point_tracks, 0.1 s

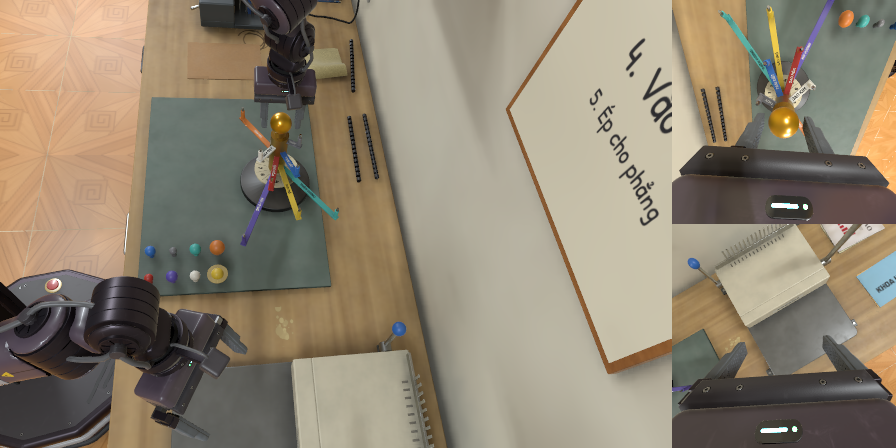R -159 223 664, 30 61 73, -32 79 -53, 110. L -110 -207 982, -17 50 85, -98 1 -19, 55. Base. Camera 984, 16 -50 -85
0: (169.2, 350.2, 0.576)
1: (238.1, 343.1, 0.698)
2: (195.7, 435.9, 0.630)
10: (284.8, 75.0, 0.880)
11: (261.1, 119.3, 0.975)
12: (298.7, 120.7, 0.990)
base: (0.000, 0.000, 0.000)

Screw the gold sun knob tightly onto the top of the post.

0: (169.3, 350.3, 0.576)
1: (238.1, 343.2, 0.698)
2: (195.8, 436.0, 0.630)
10: (284.4, 75.2, 0.880)
11: (263.4, 126.3, 0.968)
12: (296.1, 114.3, 0.997)
